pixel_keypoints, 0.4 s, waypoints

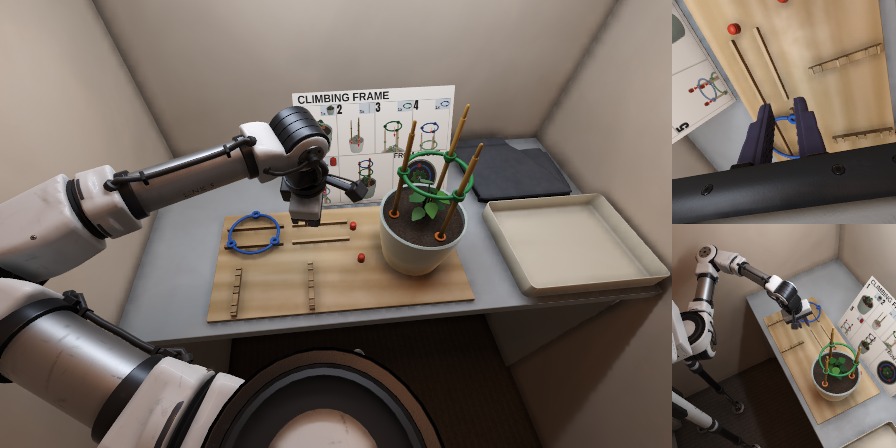R -43 -17 607, 3 42 91, -8 91 -42, 20. Camera 1463, 0 -62 -78

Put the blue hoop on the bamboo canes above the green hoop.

R417469681424507638426529635
